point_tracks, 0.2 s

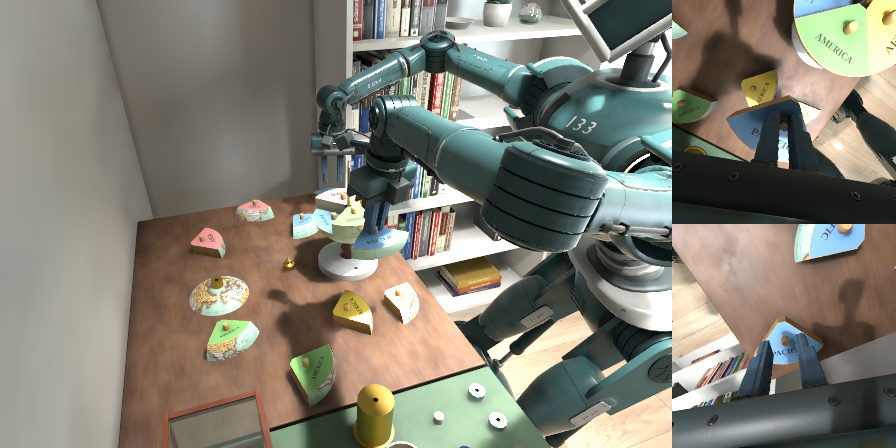R -10 -124 1182, 0 85 53, -100 5 -8, 26. L 67 1 782, -9 76 64, 78 -34 52, 11. Base. Camera 616, -1 -85 -53
0: (331.1, 133.9, 1.119)
1: (339.9, 176.4, 1.184)
2: (322.8, 177.2, 1.180)
10: (384.1, 166.5, 0.704)
11: (379.4, 220.7, 0.790)
12: (366.5, 226.7, 0.774)
base: (0.000, 0.000, 0.000)

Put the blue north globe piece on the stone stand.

0: (330.9, 137.5, 1.140)
1: (339.4, 179.0, 1.206)
2: (322.6, 179.5, 1.203)
10: (365.2, 154.9, 0.716)
11: (365.2, 210.3, 0.799)
12: (354.6, 211.8, 0.795)
